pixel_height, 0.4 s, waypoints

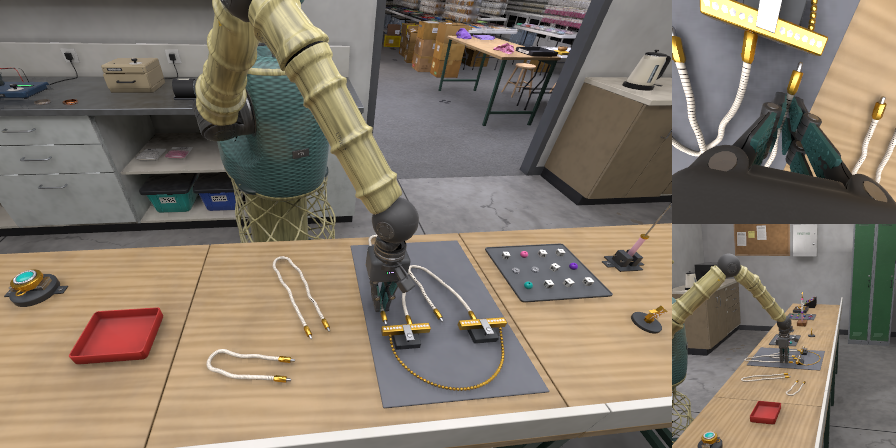R 119 587 475, -1 100 0, -99 -1 -11, 7. Base. Camera 625, 2 61 79, 100 -2 0

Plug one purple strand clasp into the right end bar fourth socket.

R380300041498501500493 B500500500
